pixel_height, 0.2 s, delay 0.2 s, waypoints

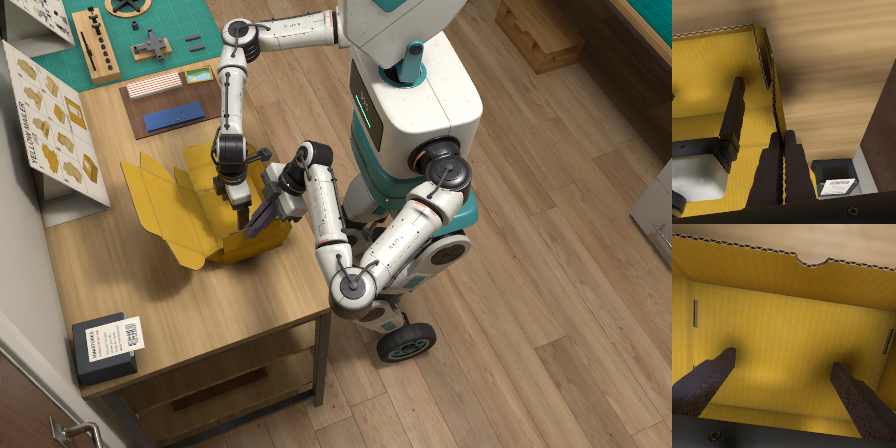R -190 1408 900, -5 100 -2, 40 0 -92, 114. L -135 1289 783, -54 81 -21, 40 3 -92, 4. Base. Camera 1424, 4 85 53, 100 -5 0

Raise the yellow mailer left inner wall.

R235217002500500500501 L253238147502500500538 B500500501
